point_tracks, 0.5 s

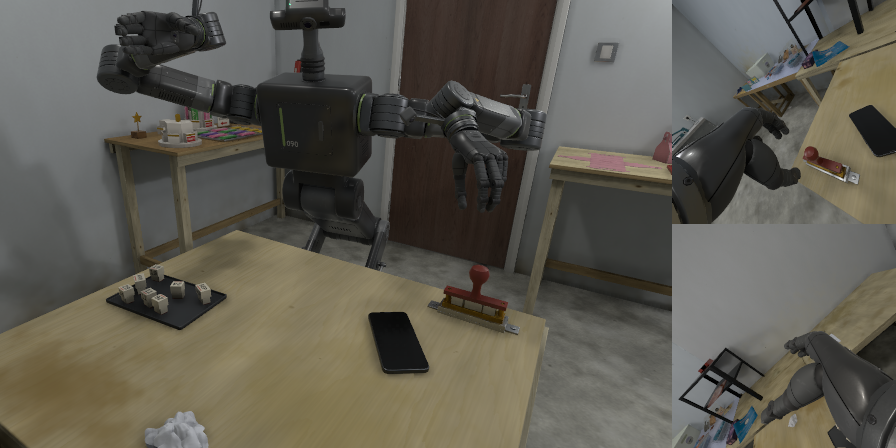R -313 -348 739, 38 46 -80, -92 9 -38, 96, tips 15 -12 123, 21 106 124, 4 106 125, -13 107 122, -28 104 102. L 250 -38 755, 4 99 9, -27 -8 96, 56, tips 15 -11 124, 24 -82 126, 7 -82 125, -10 -39 64, -22 -39 59. Camera 439, 3 -93 -36
0: (156.4, 21.7, 0.836)
1: (193.0, 29.6, 0.761)
2: (122.2, 23.5, 0.717)
3: (0.015, -0.012, 0.123)
4: (0.021, 0.106, 0.124)
5: (0.004, 0.106, 0.125)
6: (-0.013, 0.107, 0.122)
7: (-0.028, 0.104, 0.102)
10: (472.4, 135.0, 0.744)
11: (461.2, 201.6, 0.792)
12: (485.8, 202.9, 0.719)
13: (0.015, -0.011, 0.124)
14: (0.024, -0.082, 0.126)
15: (0.007, -0.082, 0.125)
16: (-0.010, -0.039, 0.064)
17: (-0.022, -0.039, 0.059)

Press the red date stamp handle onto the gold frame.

0: (156.3, 21.9, 0.836)
1: (192.9, 29.7, 0.761)
2: (122.0, 23.6, 0.717)
10: (472.0, 133.8, 0.745)
11: (460.8, 200.3, 0.793)
12: (485.3, 201.6, 0.720)
16: (-0.010, -0.040, 0.066)
17: (-0.022, -0.039, 0.060)
